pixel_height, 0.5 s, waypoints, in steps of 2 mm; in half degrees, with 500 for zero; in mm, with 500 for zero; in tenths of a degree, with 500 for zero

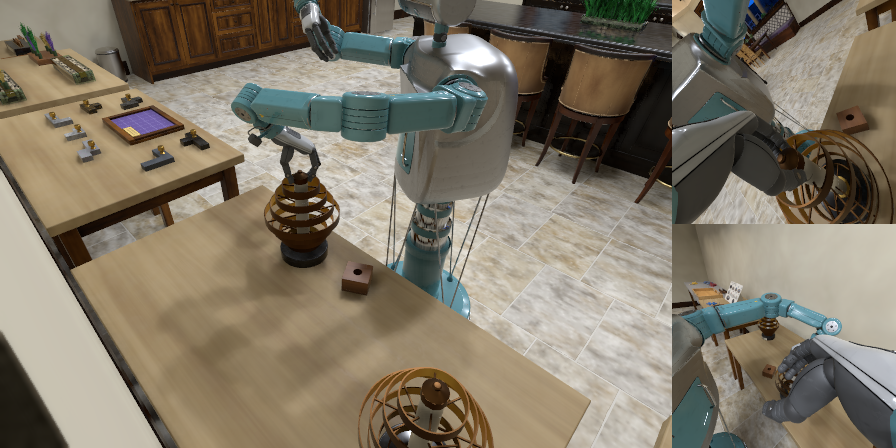R -12 288 1163, 56 82 -17, -28 0 -96, 46, tips 15 16 125, 21 77 126, 4 77 126. L -88 524 881, -1 100 0, -98 -1 -21, 30, tips 21 -23 124, 20 -69 125, 3 -66 125. Base. Camera 1542, 0 61 79, 100 -1 0

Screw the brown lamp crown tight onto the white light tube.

R330051627501500500501t500500500i500500500m500500500 L301177507499501499502t500501500i500499500m500499500 B500500500
